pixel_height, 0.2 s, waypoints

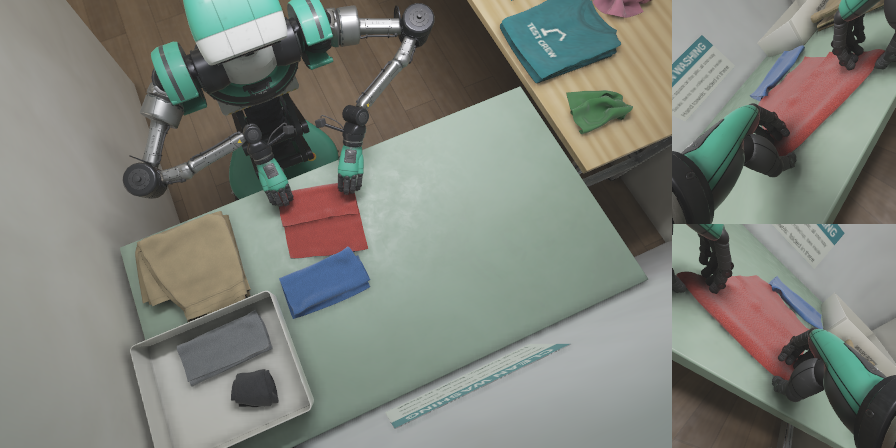R -185 1188 457, 9 98 -18, 43 -21 -88, 27, tips 15 28 123, 21 69 125, 4 71 125, -13 69 122, -27 71 109. L 2 1187 494, -3 98 -21, 12 21 97, 29, tips 15 -27 124, 21 -71 125, 4 -72 125, -13 -71 122, -28 -73 109. Base. Camera 1206, -2 96 29, 100 2 0

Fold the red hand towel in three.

R285194018496500498473t503531488i499483495m500489497r500496500l500496500 L343183019495500501471t503467488i499519495m500511497r500506500l500507500 B500500500
